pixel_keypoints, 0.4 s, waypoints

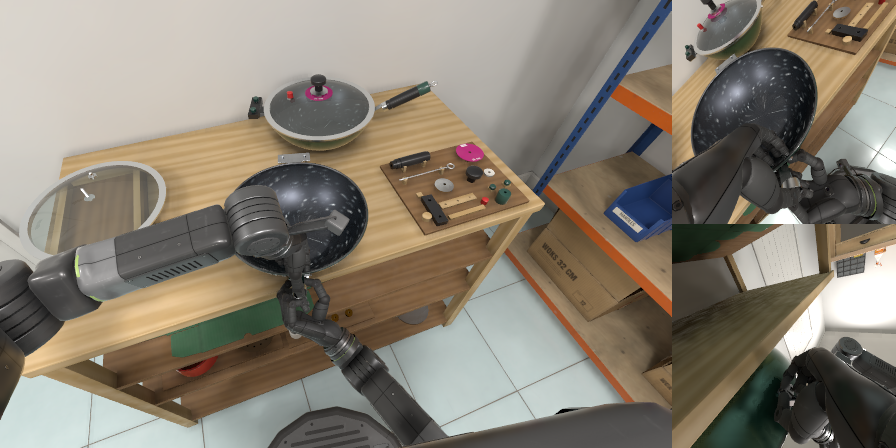R -72 101 645, -12 -99 0, -99 12 -8, 0, tips 16 36 106, 20 54 108, 6 44 76, -10 41 68, -21 40 61. L -64 102 613, 12 84 53, 0 53 -85, 49, tips 15 -16 124, 21 -77 125, 4 -83 125, -12 -75 121, -28 -90 109. Base. Head -10 52. Camera 630, 0 -61 -79

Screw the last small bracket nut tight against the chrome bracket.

R470667499468574500455577499t502498499i498505500m500500500r500500499l500500500 L453500502463596511466567491t500491499i500504499m500503500r500500500l500500500 B500500500
